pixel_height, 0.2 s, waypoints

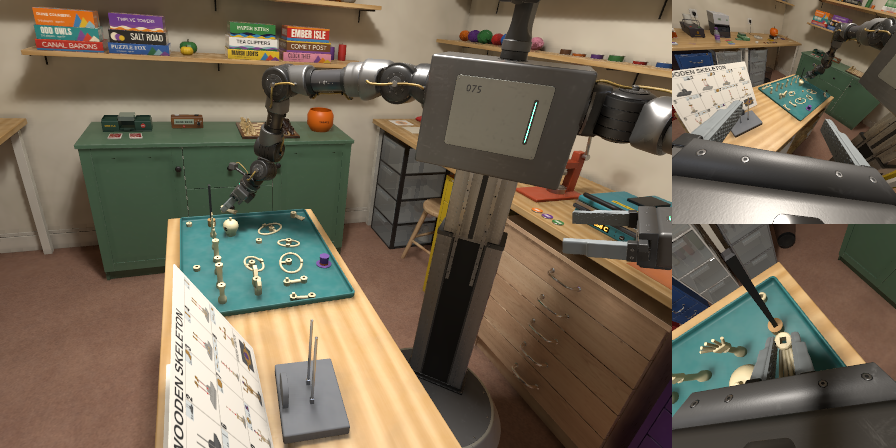R -353 646 1345, -67 74 4, 7 0 100, 21. L 383 259 539, -80 28 54, 56 0 83, 110. Base. Camera 726, 3 45 89, 100 -8 0

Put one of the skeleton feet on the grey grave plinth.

R230203112500507499491 L576230467 B500500500
